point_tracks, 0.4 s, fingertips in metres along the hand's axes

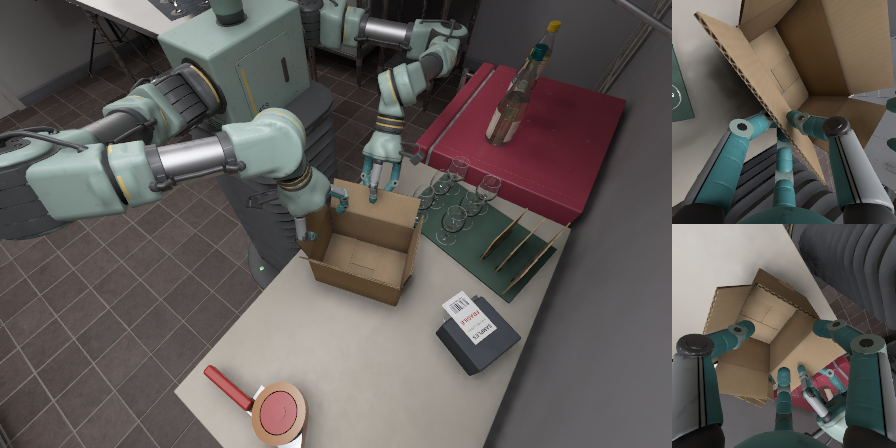R -36 -17 628, 20 40 90, 26 -90 34, 75, tips 0 -45 146, 39 22 147, -39 23 146. L 91 -65 721, -15 90 40, -33 33 -88, 0, tips 0 11 145, 6 -3 145, -5 -3 146. Base. Camera 754, -6 -55 -83
0: (299.9, 185.0, 0.521)
1: (310.9, 235.6, 0.612)
2: (323.8, 194.6, 0.644)
3 thumb: (0.000, -0.045, 0.146)
4 index: (0.039, 0.022, 0.147)
5 middle: (-0.039, 0.023, 0.146)
10: (384.3, 144.5, 0.674)
11: (372.5, 196.6, 0.712)
12: (374.3, 194.4, 0.730)
13 thumb: (0.000, 0.011, 0.145)
14 index: (0.006, -0.003, 0.145)
15 middle: (-0.005, -0.003, 0.146)
base: (0.000, 0.000, 0.000)

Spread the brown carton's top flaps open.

0: (300.0, 185.0, 0.521)
1: (310.9, 235.6, 0.612)
2: (323.8, 194.6, 0.644)
4 index: (0.040, 0.023, 0.147)
5 middle: (-0.040, 0.022, 0.146)
10: (378.4, 140.1, 0.688)
11: (368.7, 192.6, 0.720)
12: (371.0, 189.1, 0.750)
13 thumb: (0.000, -0.006, 0.136)
14 index: (-0.016, 0.009, 0.129)
15 middle: (0.018, 0.010, 0.128)
